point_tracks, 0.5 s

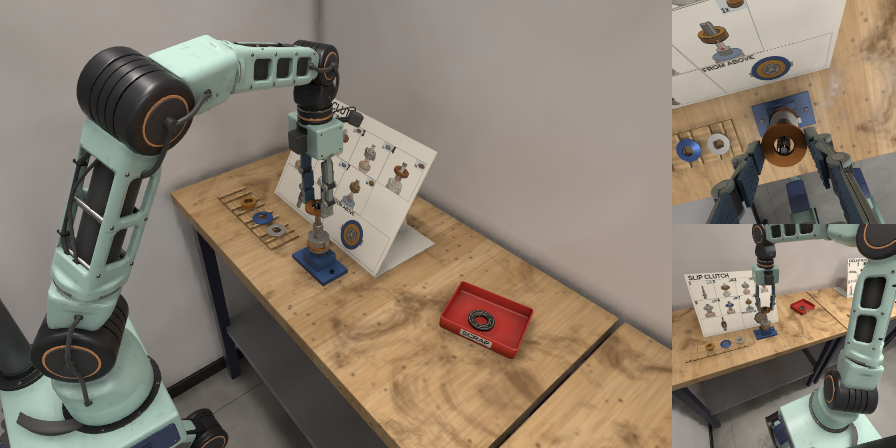R -38 -48 947, 0 79 61, 62 48 -62, 51. Base. Camera 722, 0 -79 -61
0: (315.0, 147.0, 0.874)
1: (306.5, 191.7, 0.969)
2: (326.9, 207.3, 0.925)
base: (0.000, 0.000, 0.000)

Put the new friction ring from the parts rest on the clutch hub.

0: (315.2, 161.7, 0.893)
1: (308.2, 205.1, 0.986)
2: (325.7, 218.9, 0.947)
base: (0.000, 0.000, -0.001)
